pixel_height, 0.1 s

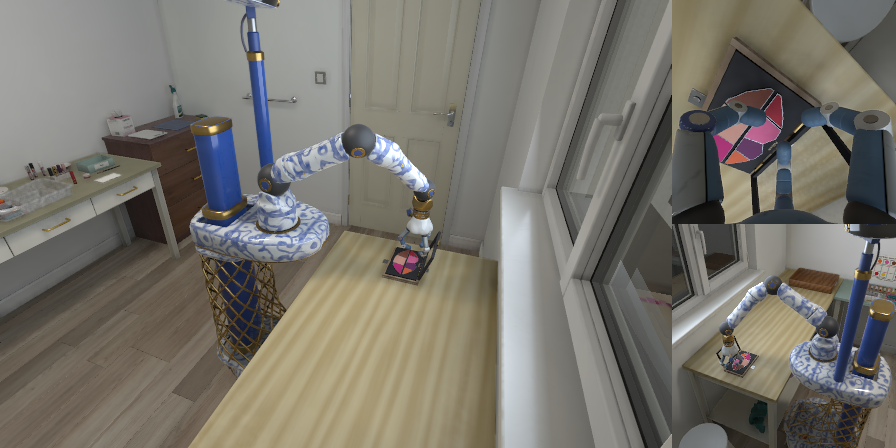R 301 769 1127, 1 100 1, 97 0 -25, 43, tips 0 -30 132, 25 15 132, -25 15 133. Base. Camera 809, 0 50 87, 100 0 0

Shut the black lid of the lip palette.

R415248045499500500501t500499500i500500500m500500500 B500500500
